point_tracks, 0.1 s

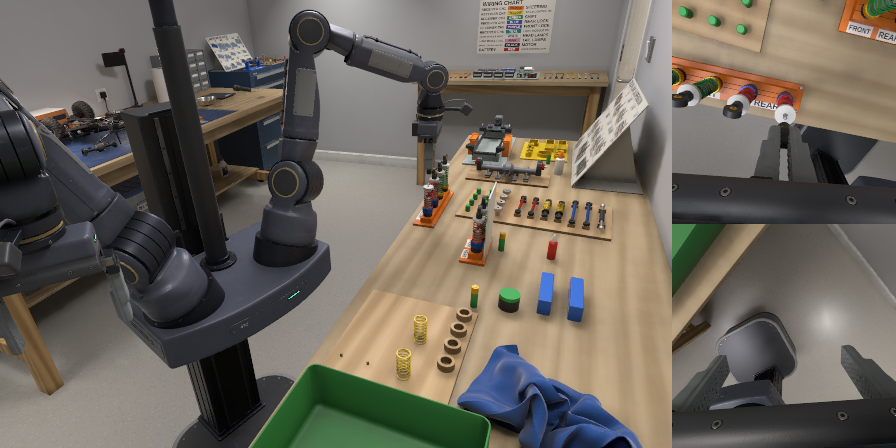R -321 124 543, 8 89 46, -91 25 -32, 110. L 249 -162 1189, 7 89 46, -32 45 -83, 7. Base. Camera 589, -7 -89 -45
0: (34.0, 239.2, 0.488)
1: (128.5, 308.4, 0.564)
2: (10.5, 342.5, 0.522)
10: (429.6, 117.7, 1.134)
11: (427.6, 164.2, 1.178)
12: (429.1, 160.8, 1.200)
base: (0.000, 0.000, 0.000)

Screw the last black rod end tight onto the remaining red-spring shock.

0: (34.0, 239.1, 0.488)
1: (128.6, 308.3, 0.564)
2: (10.6, 342.5, 0.522)
10: (429.6, 118.0, 1.133)
11: (427.7, 164.0, 1.180)
12: (428.8, 161.5, 1.196)
